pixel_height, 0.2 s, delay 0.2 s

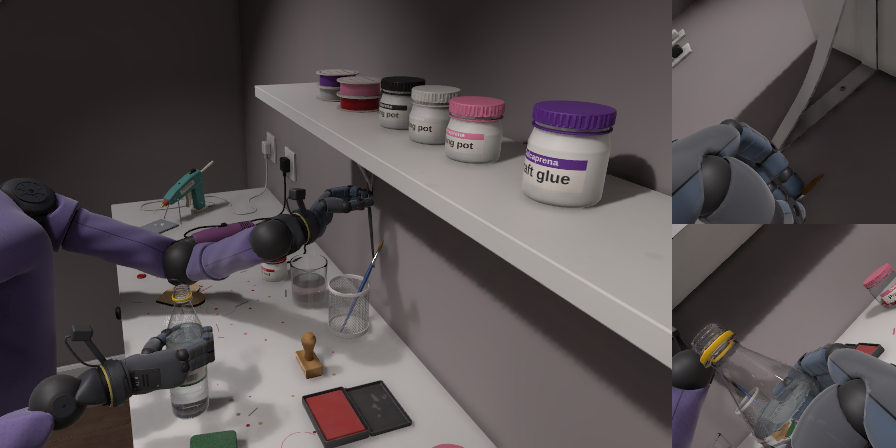R -223 499 759, 27 4 96, 96 -1 -27, 37, tips 17 15 105, 26 68 106, 7 68 106. L 57 363 1007, 99 -7 9, 10 4 -99, 2, tips 17 -31 106, 26 -48 106, 7 -48 106. Camera 622, 0 38 93, 100 -1 0

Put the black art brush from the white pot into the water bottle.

R189334123500500500485t502524495i500482496m500491499 L362196266500501502499t500495499i500503499m500501500
